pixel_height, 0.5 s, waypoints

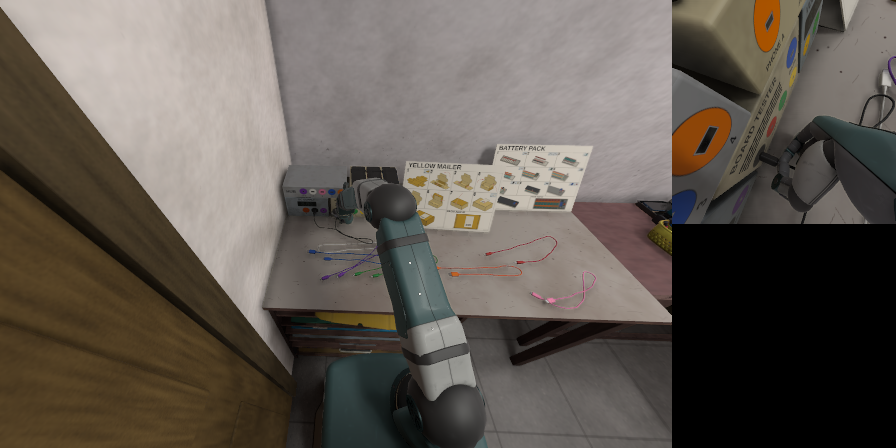R -5 726 715, -63 60 49, 68 73 -2, 0, tips 17 40 105, 20 49 107, 6 45 63. Base. Camera 756, 0 73 68, 100 0 0

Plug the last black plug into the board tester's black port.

R334217038500497498505t500492501i498514500m500499510 B501500498
